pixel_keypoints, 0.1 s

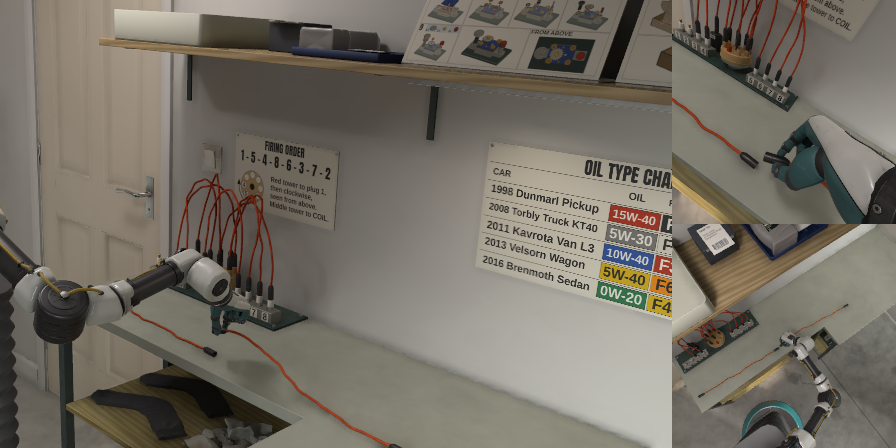R -275 251 1796, -21 86 46, 52 -30 80, 3, tips 17 33 124, 17 58 126, 6 45 63, -10 43 57, -22 41 51. Base. Camera 1595, 6 -97 -25

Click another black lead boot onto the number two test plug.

R385579513381646511385641508t502517495i502483494m500500500r500500500l500500500 B500500500
